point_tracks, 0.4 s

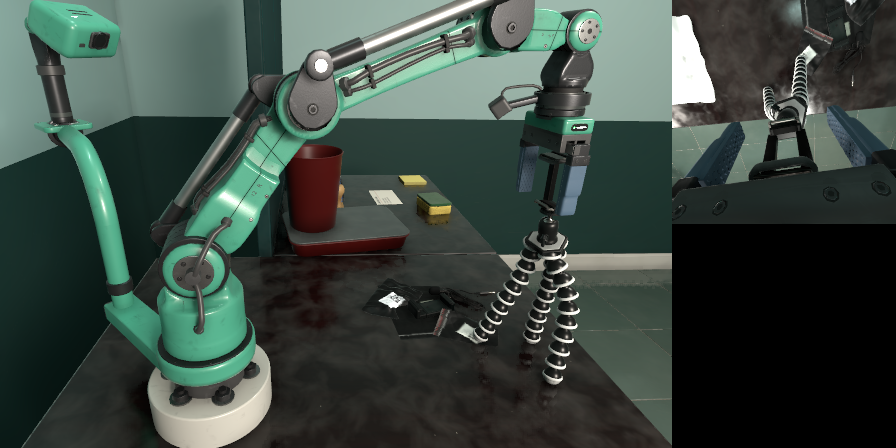R 255 -39 514, 1 92 39, -13 -38 92, 76. Camera 416, 2 -92 -39
0: (561.8, 89.2, 0.468)
1: (567.9, 204.9, 0.470)
2: (521.7, 180.3, 0.558)

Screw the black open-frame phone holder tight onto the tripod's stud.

0: (522.6, 45.8, 0.443)
1: (529.1, 168.2, 0.446)
2: (487.3, 148.4, 0.533)
